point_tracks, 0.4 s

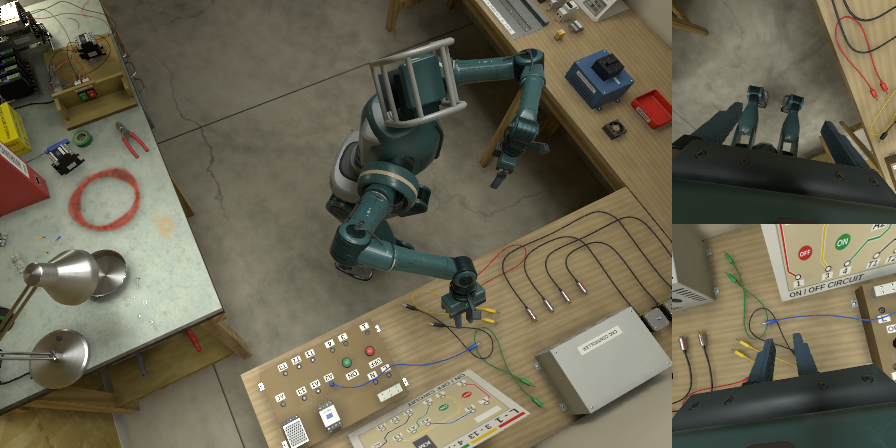R 360 273 1346, 19 74 65, -90 39 -18, 26. L 503 -169 1475, -1 40 92, -34 86 -37, 110. Base. Camera 1532, 1 -40 -92
0: (462.2, 292.6, 1.268)
1: (469.9, 316.5, 1.350)
2: (456.0, 323.5, 1.342)
10: (511.5, 147.1, 1.365)
11: (493.4, 185.7, 1.450)
12: (502.3, 151.1, 1.499)
base: (0.000, 0.000, 0.000)

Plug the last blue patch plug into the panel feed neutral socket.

0: (461.8, 296.9, 1.271)
1: (471.3, 319.1, 1.353)
2: (456.4, 325.1, 1.351)
10: (511.6, 147.1, 1.365)
11: (493.4, 185.7, 1.451)
12: (502.4, 151.2, 1.499)
